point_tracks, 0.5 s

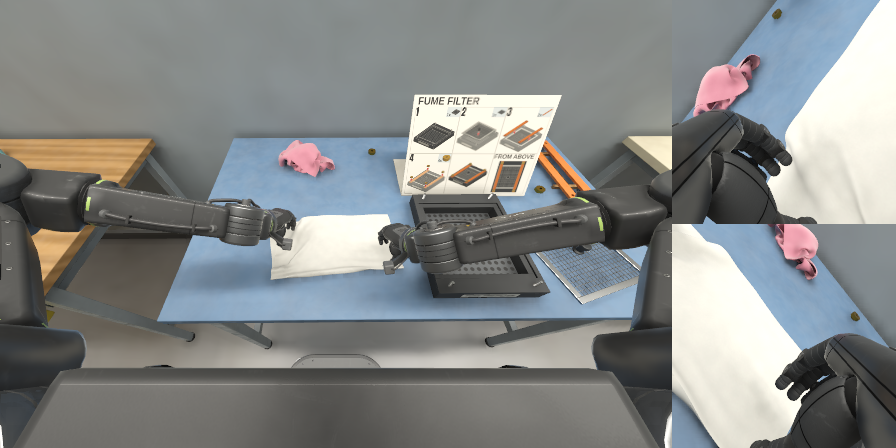R 132 68 569, 1 57 82, -28 -78 55, 44, tips 13 11 105, 18 68 106, 3 67 105, -11 68 102, -24 70 92. L -131 31 598, -1 58 81, -28 78 -56, 44, tips 13 -11 104, 18 -68 105, 3 -68 105, -11 -68 102, -23 -70 92. Base. Head 0 55. Camera 580, 0 -57 -82
0: (397.1, 222.5, 0.471)
1: (392.2, 260.6, 0.552)
2: (381.8, 239.2, 0.587)
3: (0.013, 0.011, 0.105)
4: (0.018, 0.068, 0.106)
5: (0.003, 0.067, 0.105)
6: (-0.011, 0.068, 0.102)
7: (-0.024, 0.070, 0.092)
10: (277.0, 205.4, 0.501)
11: (280.9, 244.5, 0.580)
12: (290.6, 225.1, 0.616)
13: (0.013, -0.011, 0.104)
14: (0.018, -0.068, 0.105)
15: (0.003, -0.068, 0.105)
16: (-0.011, -0.068, 0.102)
17: (-0.023, -0.070, 0.092)
base: (0.000, 0.000, 0.000)
head: (0.001, 0.960)

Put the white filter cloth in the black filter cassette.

0: (359.5, 226.6, 0.476)
1: (367.2, 257.5, 0.567)
2: (344.0, 248.1, 0.583)
3: (0.013, 0.010, 0.105)
6: (-0.010, 0.068, 0.102)
7: (-0.023, 0.070, 0.092)
10: (312.0, 183.1, 0.551)
11: (305.4, 217.3, 0.640)
12: (325.3, 208.7, 0.659)
14: (0.018, -0.068, 0.106)
16: (-0.011, -0.067, 0.102)
